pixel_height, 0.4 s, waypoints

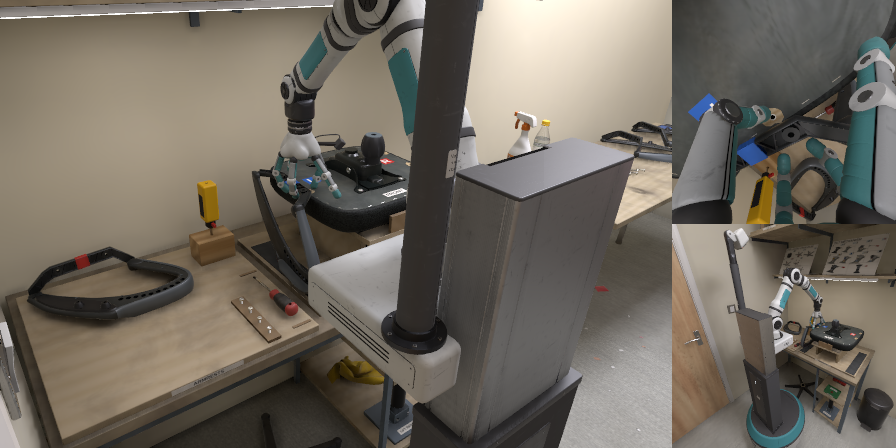R -77 529 1217, 1 100 0, -80 1 -60, 59, tips 0 -39 147, 108 -35 133, 22 30 146, -21 29 147, -107 -35 134. Base. Camera 791, 1 46 89, 100 -2 0

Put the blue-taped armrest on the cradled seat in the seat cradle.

R299185262501500499533t500482500i505498496m510515500r489516500l494498495 B500500500
